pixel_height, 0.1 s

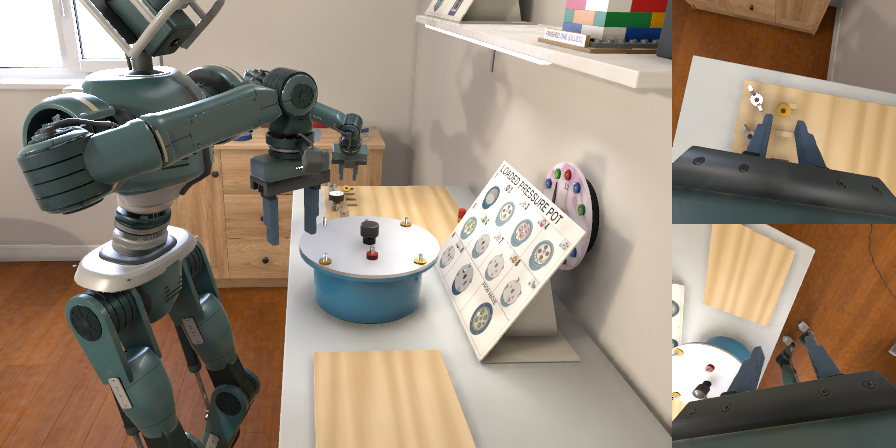R -63 341 777, 0 100 0, -79 0 -62, 58. L 46 566 1739, -3 89 45, 100 3 1, 32. Base. Camera 635, 1 39 92, 100 -1 0

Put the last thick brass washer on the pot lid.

R291230294 L347176066500500500500 B500500500
